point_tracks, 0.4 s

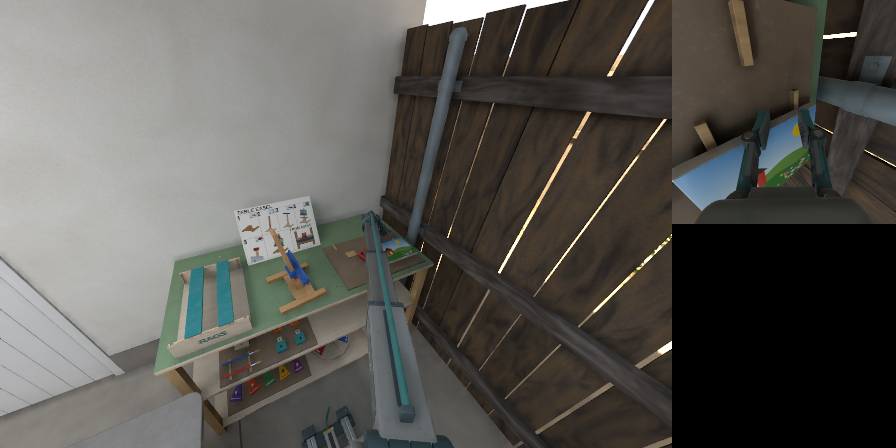R 308 83 1337, 58 49 65, 69 -72 -8, 36. Base. Camera 856, 0 -83 -55
0: (377.5, 227.3, 1.258)
1: (383.3, 240.2, 1.339)
2: (390.0, 233.5, 1.334)
base: (0.000, 0.000, 0.000)

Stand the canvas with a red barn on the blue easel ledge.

0: (378.5, 227.6, 1.243)
1: (384.4, 240.8, 1.323)
2: (391.2, 234.0, 1.318)
